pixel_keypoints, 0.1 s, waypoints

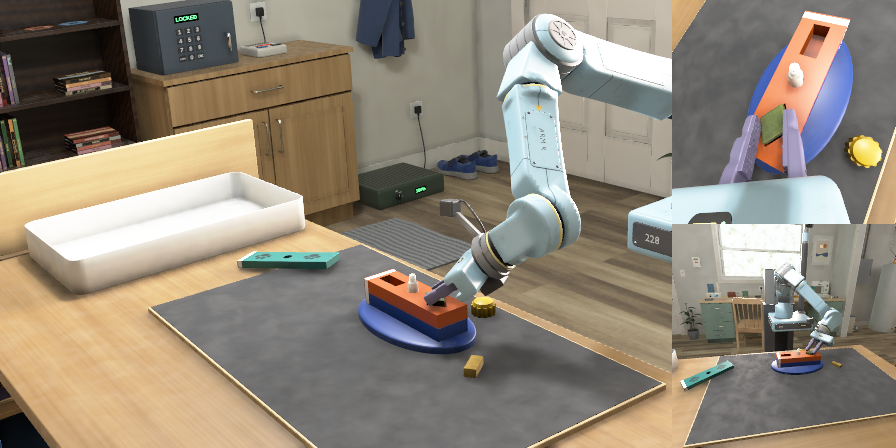R 154 96 1384, -67 51 54, 42 -34 84, 25. Camera 1437, -8 -94 -33

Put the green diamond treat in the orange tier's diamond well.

R665535501597606499608586502
